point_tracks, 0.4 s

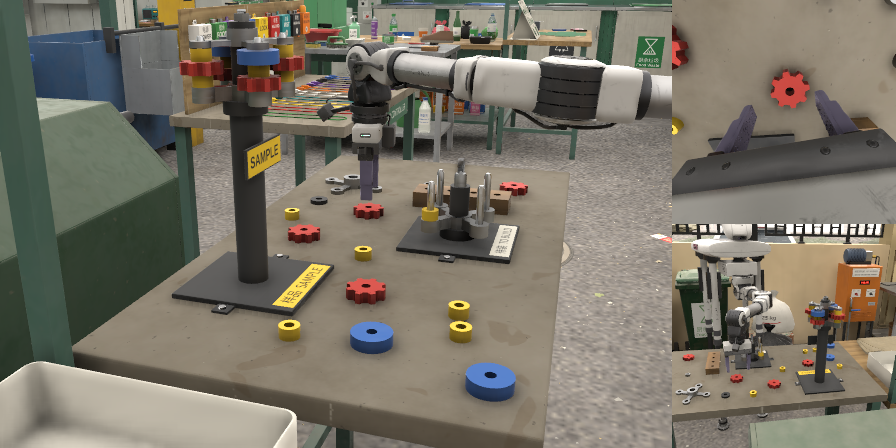R 61 -68 1287, 1 95 33, 17 -32 93, 75. Base. Camera 1265, 0 -94 -33
0: (368.7, 120.5, 1.248)
1: (365.1, 193.2, 1.243)
2: (371.8, 178.8, 1.332)
base: (0.000, 0.000, 0.000)

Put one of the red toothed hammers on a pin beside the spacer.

0: (368.6, 127.9, 1.261)
1: (365.3, 199.9, 1.256)
2: (371.1, 185.2, 1.345)
